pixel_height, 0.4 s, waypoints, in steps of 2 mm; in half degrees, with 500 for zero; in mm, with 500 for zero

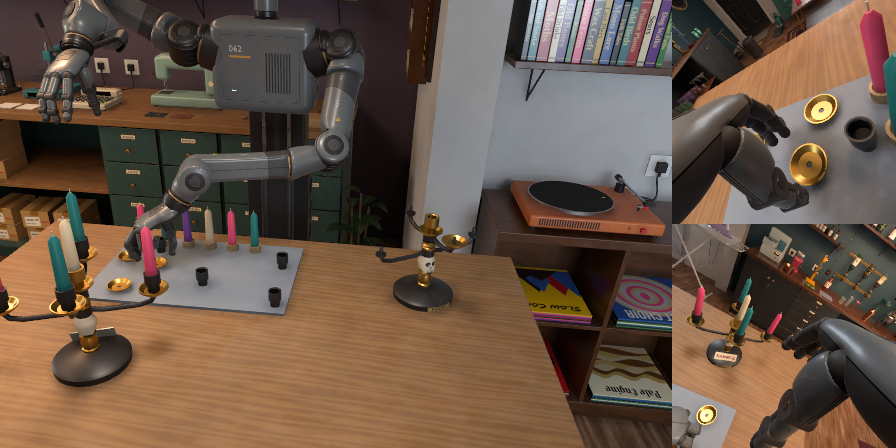R -534 303 1109, 11 98 -16, -18 -14 -97, 96, tips 17 -13 122, 29 106 123, 6 107 125, -18 107 121. L -419 642 1120, -2 100 0, 95 2 32, 62, tips 17 -7 124, 27 -86 125, 6 -86 125, -13 -40 67. Camera 1557, 2 44 90, 100 -3 0

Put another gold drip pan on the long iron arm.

R079112627 L155260441500500500500t500500500i500500500m500500500r500500500
